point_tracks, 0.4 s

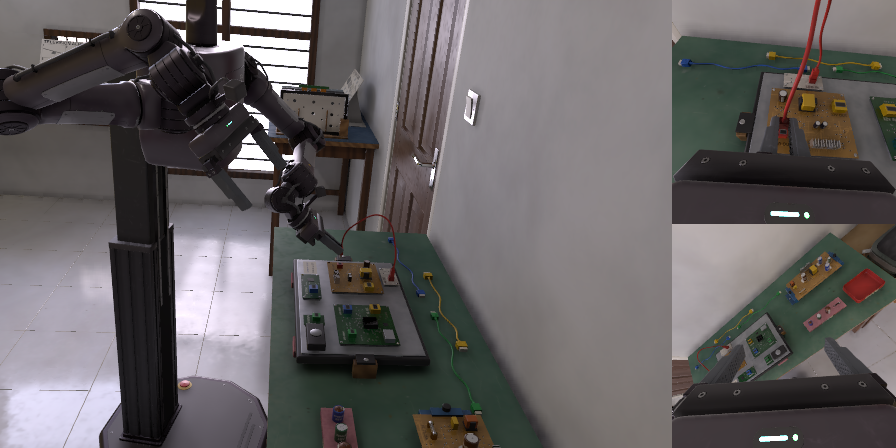R -123 -70 933, 57 75 33, -40 61 -69, 110. L 5 65 1520, 72 61 34, 8 40 -91, 13. Base. Camera 768, 9 -91 -40
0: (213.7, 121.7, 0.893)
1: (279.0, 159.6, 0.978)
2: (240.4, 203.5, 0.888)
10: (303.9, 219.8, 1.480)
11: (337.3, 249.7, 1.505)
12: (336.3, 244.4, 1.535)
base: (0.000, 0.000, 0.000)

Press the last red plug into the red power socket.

0: (213.7, 121.9, 0.893)
1: (279.0, 159.7, 0.977)
2: (240.5, 203.7, 0.888)
10: (303.7, 221.7, 1.481)
11: (336.9, 250.6, 1.512)
12: (336.3, 247.3, 1.530)
